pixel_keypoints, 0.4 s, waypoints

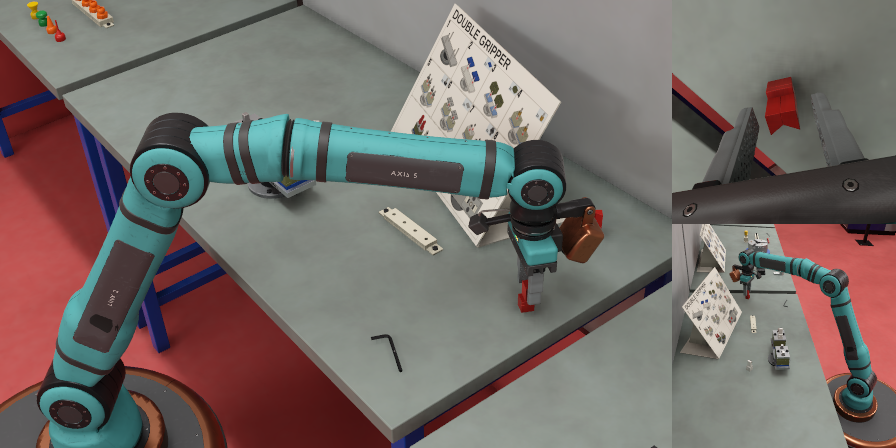R 316 102 1570, 8 78 62, -14 -61 78, 44. Base. Camera 1119, -8 -78 -62

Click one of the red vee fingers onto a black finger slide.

R694506501693598511689584491 B500500500
